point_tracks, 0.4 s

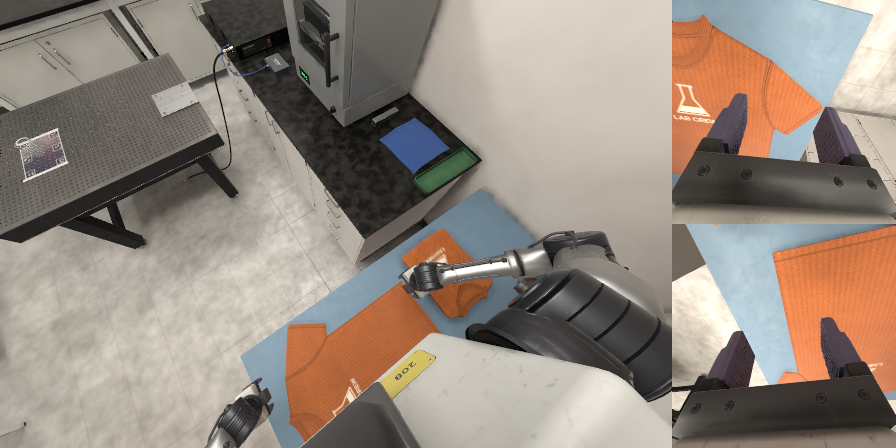R 276 225 834, 0 36 93, 55 78 -30, 71. L -237 546 710, 0 36 93, -56 -77 30, 71. Base. Head -35 69. Camera 1078, 0 -36 -93
0: (420.8, 279.2, 0.722)
1: (401.3, 273.1, 0.848)
2: (417.3, 294.0, 0.821)
10: (246.5, 411.1, 0.598)
11: (253.8, 381.0, 0.724)
12: (267.0, 409.8, 0.697)
base: (0.000, 0.000, 0.000)
head: (-0.613, 1.200)

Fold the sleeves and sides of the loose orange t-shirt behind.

0: (420.4, 279.1, 0.722)
1: (401.0, 273.0, 0.848)
2: (417.0, 293.9, 0.821)
10: (246.1, 411.1, 0.598)
11: (253.4, 381.0, 0.724)
12: (266.7, 409.7, 0.697)
base: (0.000, -0.009, 0.000)
